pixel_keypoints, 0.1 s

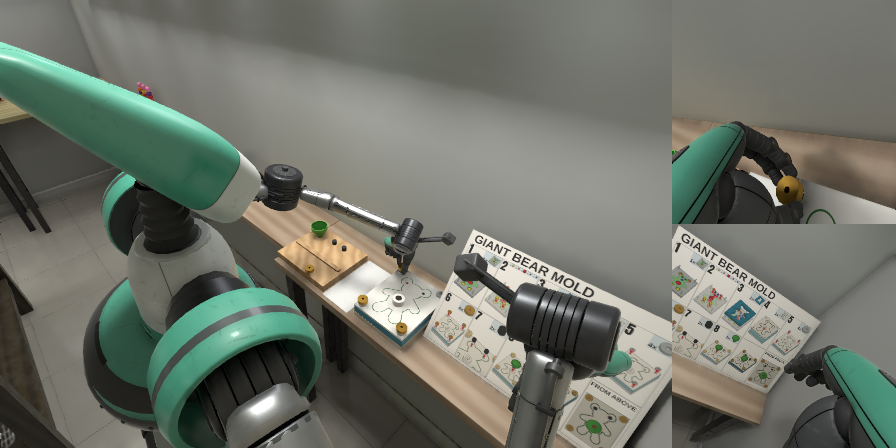R 263 191 466, 3 80 60, 83 -35 43, 96, tips 15 -12 123, 21 106 124, 4 106 125, -13 107 122, -28 104 102. L 192 120 1064, 3 80 60, -3 60 -80, 20, tips 15 -29 124, 24 -64 125, 6 -65 125, -10 -42 56, -22 -42 51. Base. Camera 810, -3 -80 -60

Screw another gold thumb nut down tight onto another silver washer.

R742632500 L569512500565566505565557494t501489497i499505499m500504499r500500500l501501501
